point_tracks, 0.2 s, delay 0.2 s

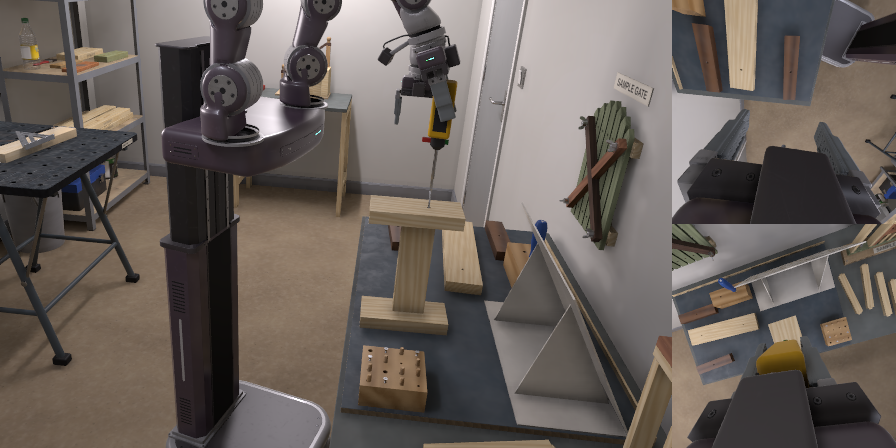R 214 -218 1102, 32 89 31, -21 39 -90, 46. L 224 -290 1616, -5 91 42, -98 -12 14, 94. Base. Camera 1572, 6 -91 -41
0: (429.4, 48.1, 1.064)
1: (447.1, 106.2, 1.131)
2: (445.7, 113.4, 1.072)
10: (419.3, 77.1, 1.566)
11: (394.4, 118.2, 1.624)
12: (434.8, 122.1, 1.608)
base: (0.000, 0.000, 0.000)

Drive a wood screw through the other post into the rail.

0: (428.3, 53.3, 1.069)
1: (445.8, 111.4, 1.132)
2: (444.6, 117.7, 1.081)
base: (0.000, 0.000, 0.001)
